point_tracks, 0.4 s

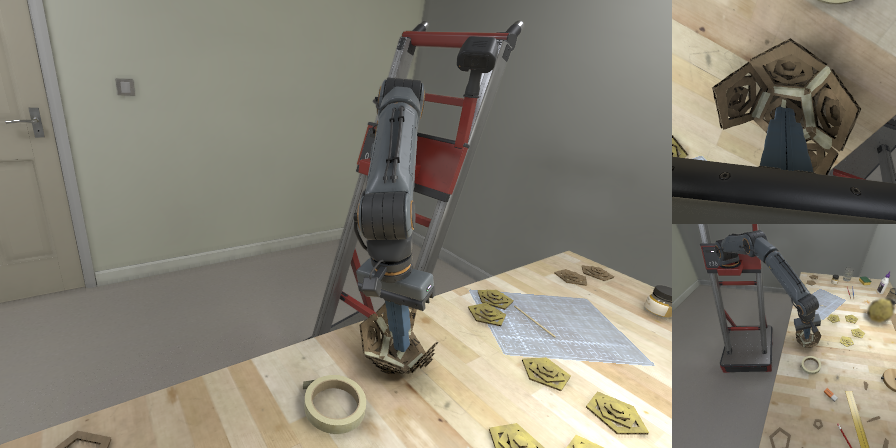R 126 227 733, 17 88 45, -79 -16 60, 0. Camera 521, 8 -92 -39
0: (394.6, 291.5, 0.679)
1: (405.2, 343.2, 0.727)
2: (395.9, 339.6, 0.739)

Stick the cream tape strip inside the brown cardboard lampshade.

0: (394.6, 292.4, 0.681)
1: (405.2, 343.9, 0.729)
2: (395.9, 340.3, 0.741)
